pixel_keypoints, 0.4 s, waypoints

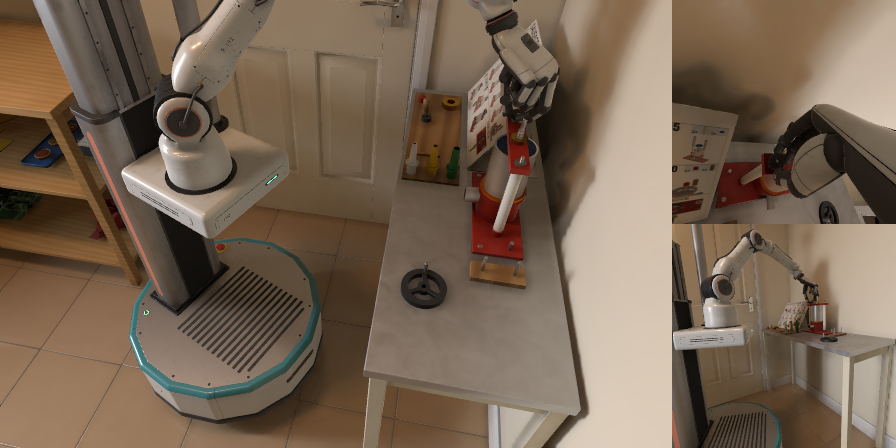R 418 -256 1086, 1 69 72, 74 48 -47, 16, tips 16 44 175, 33 85 178, 8 77 176, -14 61 79, -32 59 72. Base. Camera 1594, -1 -70 -71

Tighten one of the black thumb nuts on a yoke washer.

R696256502677327499684333503t515523493i497486495m500495498r499500500l501500501 B500500500
